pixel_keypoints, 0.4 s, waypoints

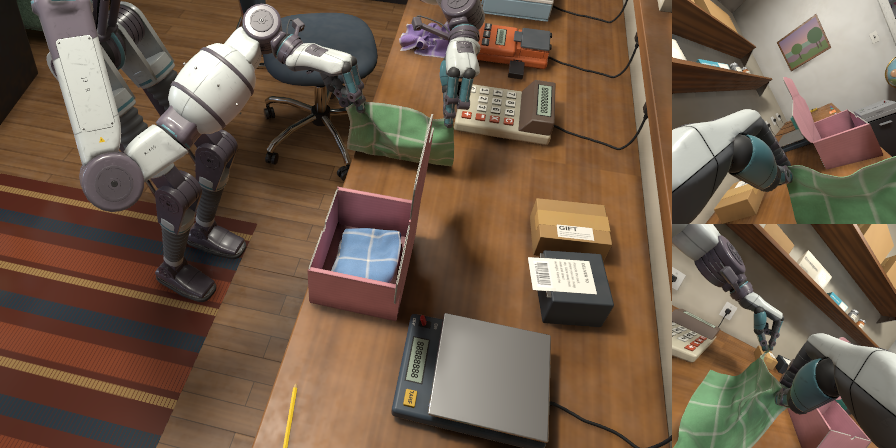R 40 -254 1332, 44 77 45, 72 -1 -69, 0, tips 22 50 154, 27 67 156, 9 56 79. L 240 -223 1294, -11 95 28, -6 -29 96, 0, tips 21 -48 154, 25 -66 155, 8 -56 79. Base. Camera 1743, 0 -66 -75

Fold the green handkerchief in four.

R489281502509355504518353500t501519493i501481492m500499501 L617285503608370503610373503t502480493i503520492m500500500 B500500500
